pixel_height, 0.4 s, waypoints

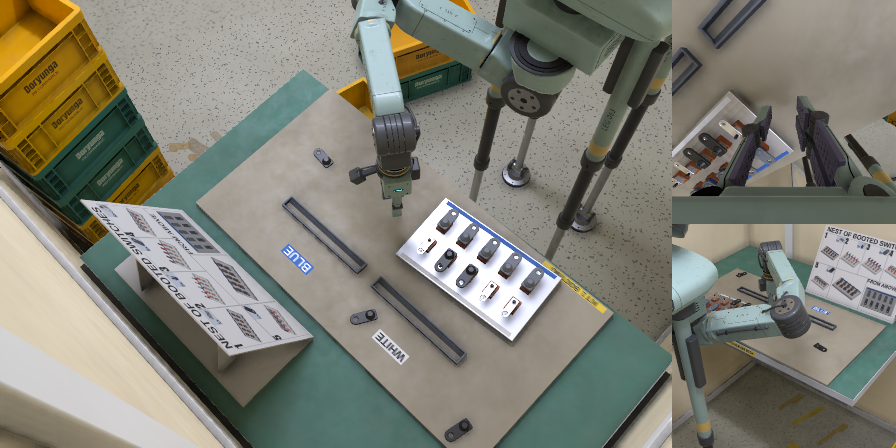R 17 1290 675, 0 100 -1, -14 1 99, 31. Base. Camera 1376, -7 90 44, 100 8 0

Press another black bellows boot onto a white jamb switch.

R361173087500550500500 B500500500
